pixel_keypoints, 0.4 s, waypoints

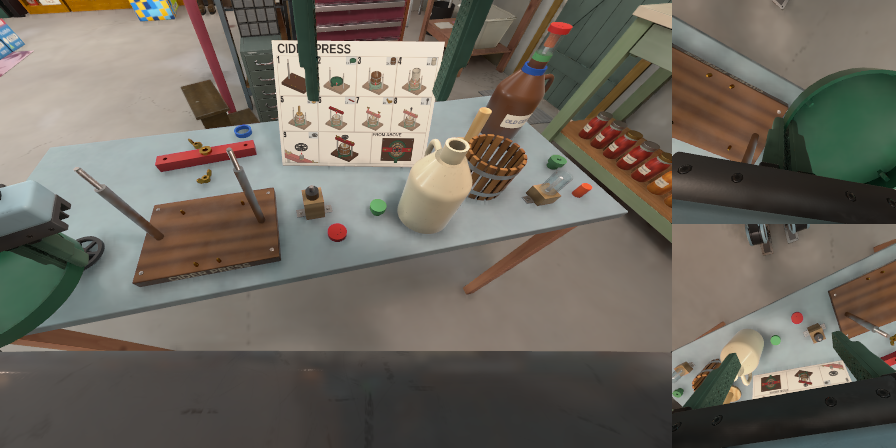R 39 -130 217, 0 56 83, -100 0 0, 110. L -387 52 343, -1 55 83, -89 38 -26, 4. Base. Head 0 56. Camera 1248, 0 -56 -83

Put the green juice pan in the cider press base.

R580066503612289502474289501 L281401693330491637341479641 E499500
